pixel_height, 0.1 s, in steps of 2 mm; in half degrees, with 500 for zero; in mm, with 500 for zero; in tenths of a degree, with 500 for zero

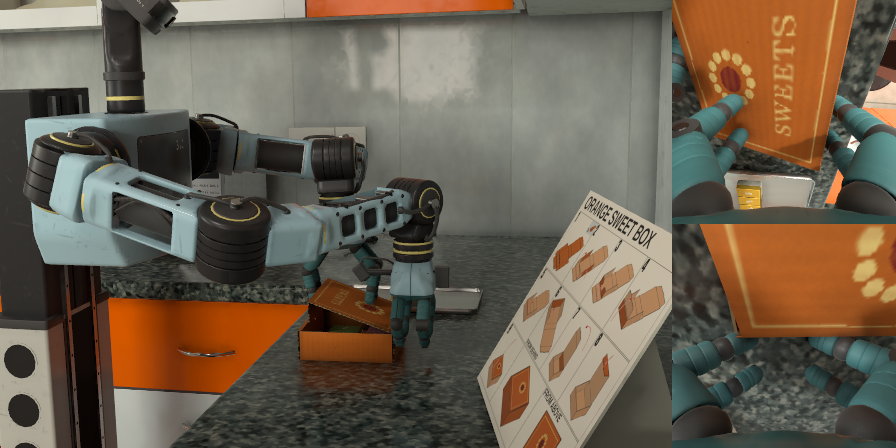R 108 404 1296, 0 100 0, 19 0 98, 37, tips 19 -27 111, 19 27 111, -19 27 111, -19 -27 111. L 5 349 1405, 5 100 -1, -98 5 18, 73, tips 19 45 131, 19 -44 131, -19 -44 131, -19 45 131. Base. Camera 1283, 0 16 99, 100 2 0

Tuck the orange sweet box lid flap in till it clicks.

R413344440500500500501t500500500i500500500m500501500r500499500 L340297464500500499499t500499500i500500500m500500500r500499500 B500500500
